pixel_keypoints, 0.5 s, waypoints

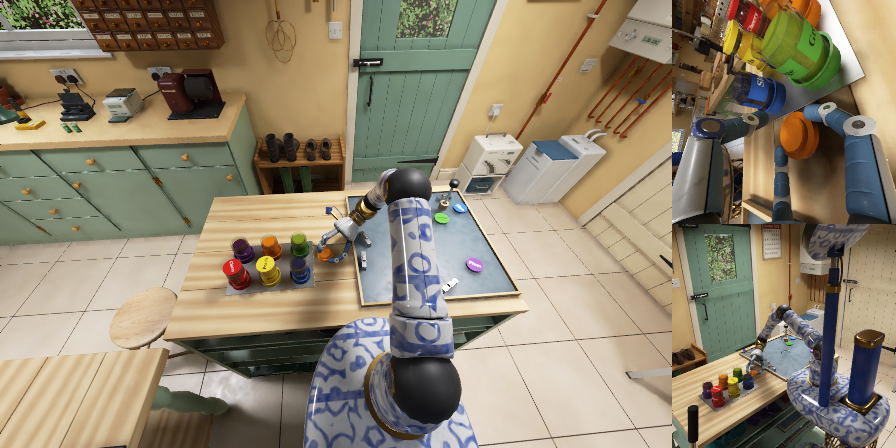R -42 97 824, -70 71 4, 40 34 85, 51, tips 0 -28 144, 33 15 146, -34 15 146. Base. Head -4 50. Camera 742, 0 -64 -76

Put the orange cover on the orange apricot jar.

R508485459484526514494526494t500500500i488498497m512498497 B500500500
